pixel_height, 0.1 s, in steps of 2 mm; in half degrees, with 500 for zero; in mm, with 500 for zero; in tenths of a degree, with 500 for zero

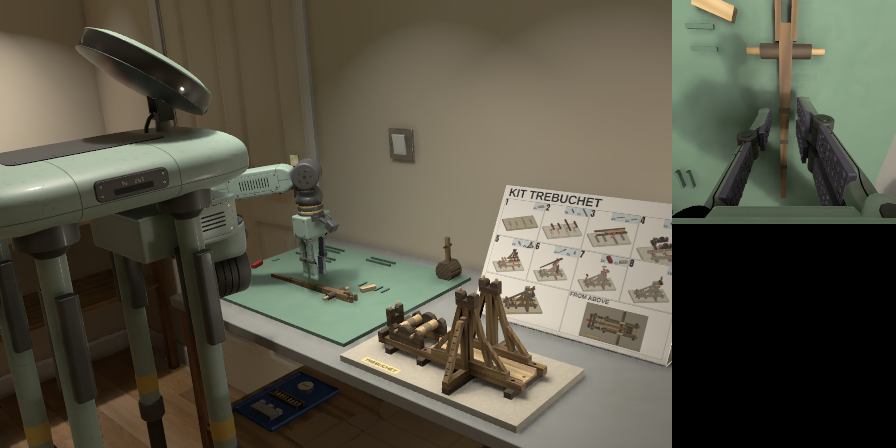R -97 567 1569, 0 100 0, -71 0 -71, 27. Base. Camera 1454, -2 28 96, 100 8 0

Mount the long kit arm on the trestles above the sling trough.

R316275435500501500500 B500500500
